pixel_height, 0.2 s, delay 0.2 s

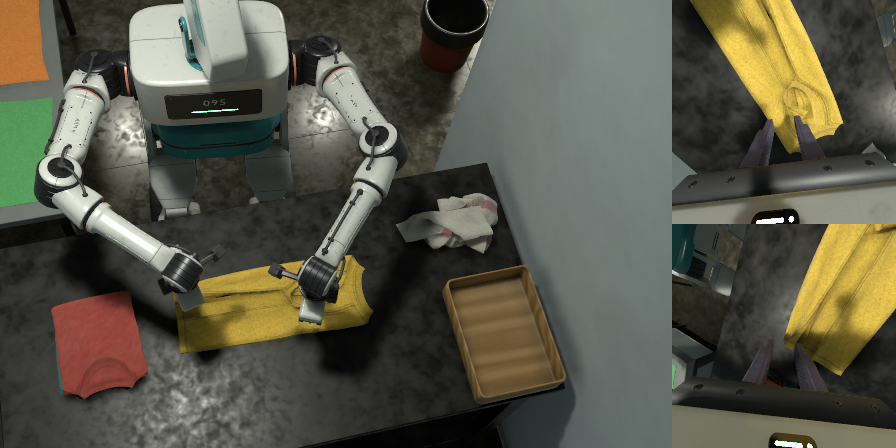R -210 1802 691, -13 96 26, 46 30 -84, 39. L 87 1786 648, 3 99 14, 17 -14 97, 38. Base. Camera 1882, 7 90 43, 100 -7 0

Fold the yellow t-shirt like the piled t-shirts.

R179280082489468497500 L290306103495531501500 B500500500
